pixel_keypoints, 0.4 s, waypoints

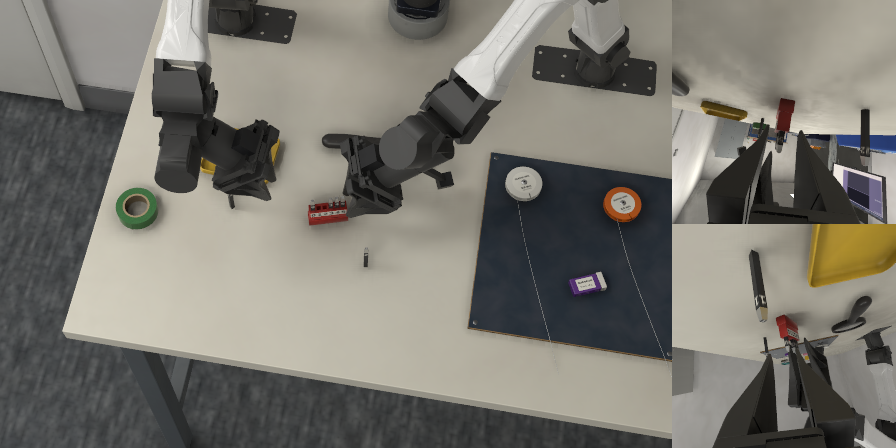R -103 -54 1640, 74 42 52, 21 -89 41, 28. L 24 -32 1671, -78 37 51, 12 89 -45, 34. Camera 2323, 0 -45 -89

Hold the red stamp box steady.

R349342518389449510410415508 L580420500517488501513445499
